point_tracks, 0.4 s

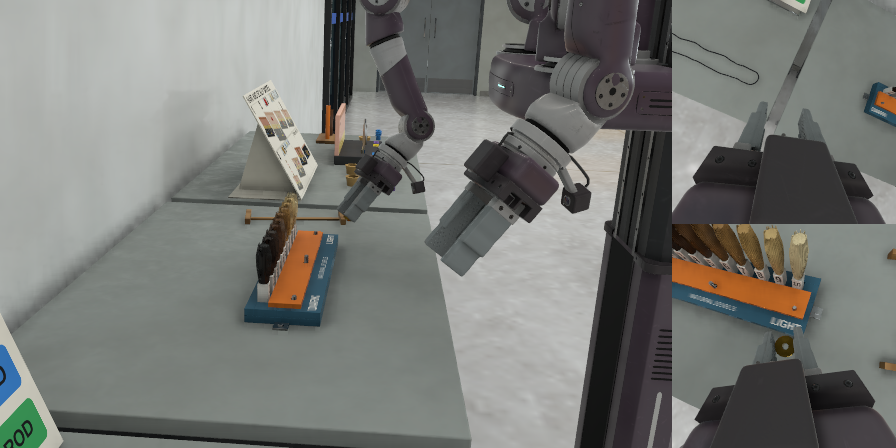R 26 -26 1426, -62 78 -2, -39 -28 88, 28. L 120 28 739, -63 77 12, -18 -30 94, 46. Base. Camera 474, 3 -96 -29
0: (384.1, 164.8, 1.429)
1: (352.5, 213.7, 1.405)
2: (343.1, 207.5, 1.447)
10: (523.3, 161.9, 0.725)
11: (438.2, 239.6, 0.770)
12: (459.1, 260.5, 0.708)
base: (0.000, 0.000, 0.000)

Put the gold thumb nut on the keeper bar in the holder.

0: (365.4, 169.1, 1.340)
1: (329.6, 220.2, 1.322)
2: (323.0, 215.2, 1.353)
10: (523.6, 162.5, 0.724)
11: (438.2, 240.2, 0.770)
12: (459.1, 261.2, 0.707)
